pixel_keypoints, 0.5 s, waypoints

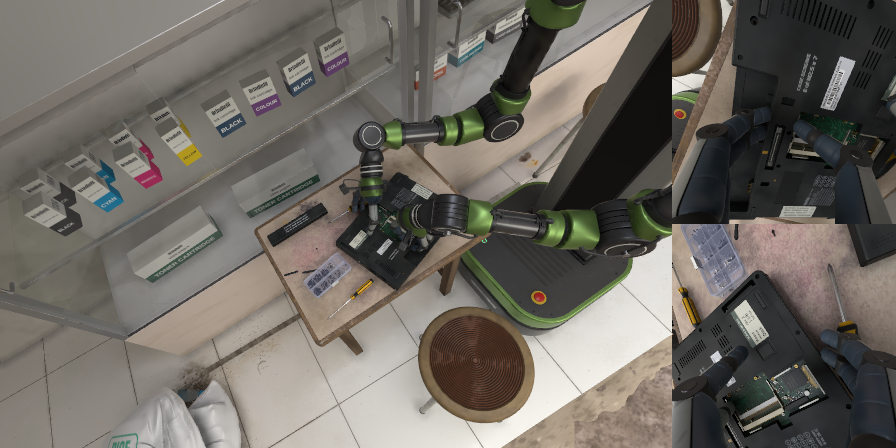R 81 -14 1057, -10 72 69, -27 -69 68, 80, tips 0 -49 146, 12 48 147, -12 48 147. L 201 43 1014, 7 44 90, -85 -45 28, 25, tips 0 19 144, 12 -21 147, -12 -25 146. Camera 1608, -18 -46 -87

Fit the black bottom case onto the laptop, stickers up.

R533440501531504507522475496t500500500i500500500m500472496 L577492500566517498576525503t500492498i500523490m500524490
